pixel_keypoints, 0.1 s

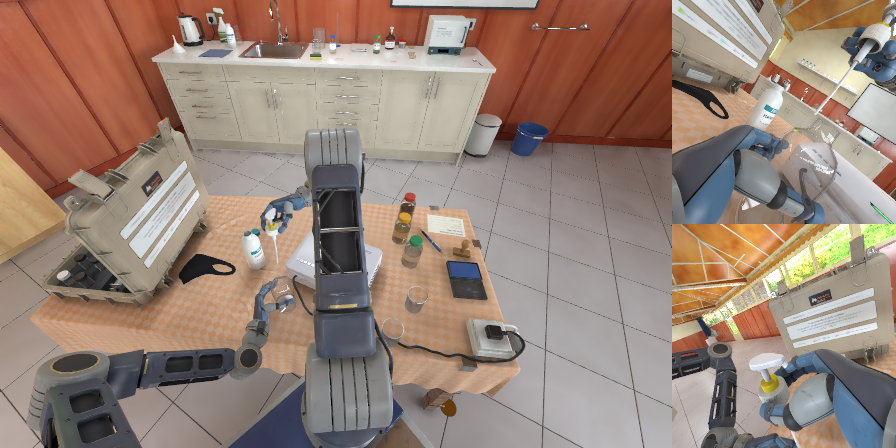R -170 10 739, -24 88 -40, -97 -18 18, 30, tips 13 18 104, 20 61 106, 5 61 105, -9 36 47. L -167 206 839, 72 -42 55, 69 52 -50, 76, tips 14 8 104, 19 -79 107, 4 -82 106, -10 -84 103. Camera 829, 0 -69 -72

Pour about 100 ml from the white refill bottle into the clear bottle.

R450448558443500564432497560t500508499i500495499m500497499r500500500 L407635496452617493433584499t499502499i499489497m499491499r499494499
